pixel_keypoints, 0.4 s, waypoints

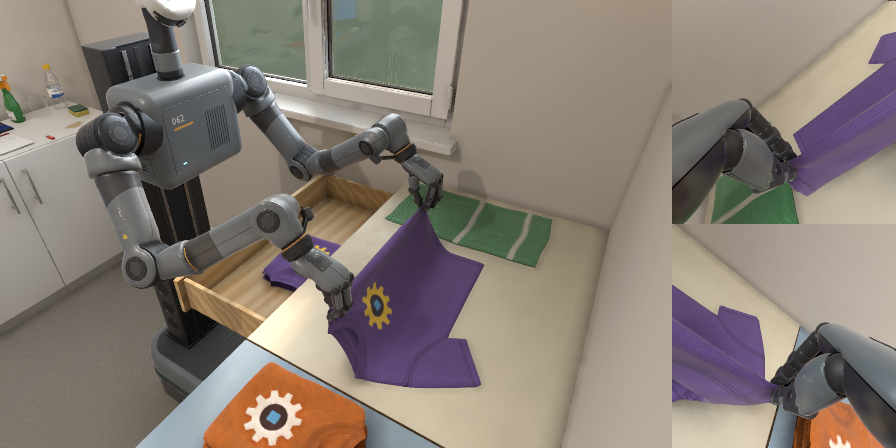R 4 164 874, 12 85 52, 83 20 -52, 0, tips 17 35 124, 24 50 125, 6 51 125, -13 47 121. L 237 -49 1172, 11 85 52, -83 -21 51, 0, tips 16 -35 124, 24 -51 125, 6 -52 125, -13 -48 121. Base. Camera 911, -2 -82 -57

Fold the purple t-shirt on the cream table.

R479556538486625531494629531t506540478i498475487m500487493r500500500 L574419528574478523581479523t507458477i498526487m500513493r500500500 B500500500
